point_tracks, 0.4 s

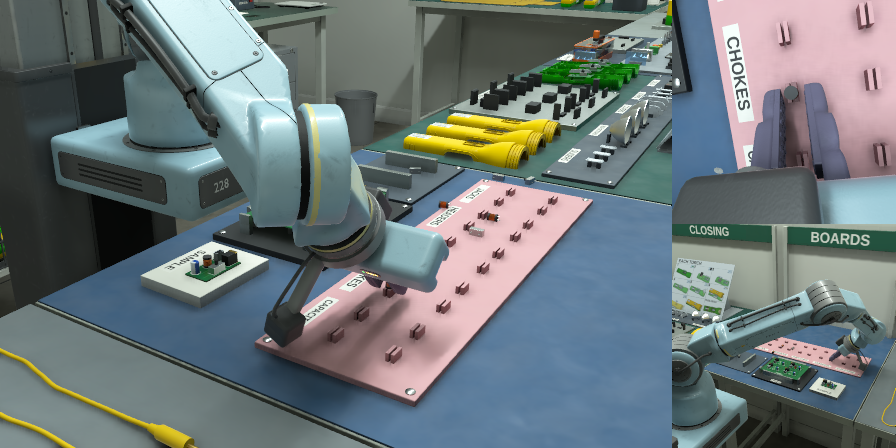R 41 48 660, 36 46 81, 84 21 -49, 14. Base. Camera 319, 0 -92 -38
0: (332.4, 213.4, 0.563)
1: (363.2, 270.5, 0.669)
2: (395.4, 279.7, 0.652)
base: (0.000, 0.000, 0.000)

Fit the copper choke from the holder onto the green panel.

0: (338.2, 200.4, 0.566)
1: (364.0, 268.0, 0.669)
2: (396.1, 277.1, 0.652)
